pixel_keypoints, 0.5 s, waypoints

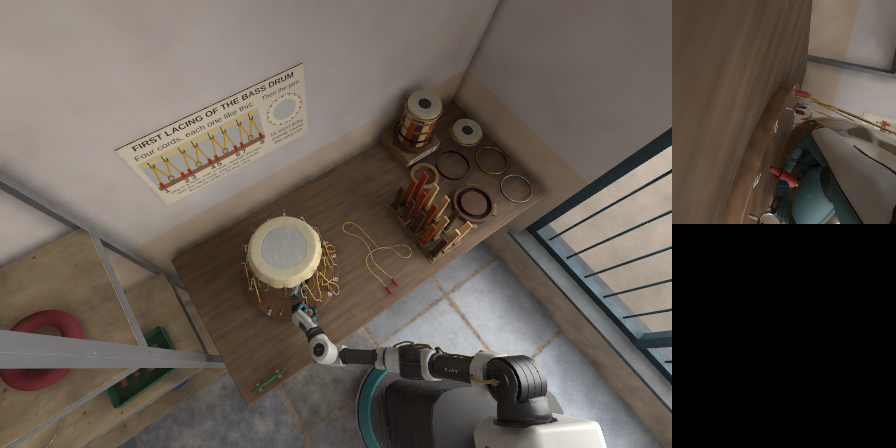R -112 305 1340, 17 -60 78, -98 -21 5, 2, tips 17 34 106, 19 57 108, 6 45 63, -10 43 56, -22 41 51. Base. Camera 1405, 3 -38 -92

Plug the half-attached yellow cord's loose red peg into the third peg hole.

R462656508472617507469616506t500503499i501495497m500500500r500500500l500500500 B500500500
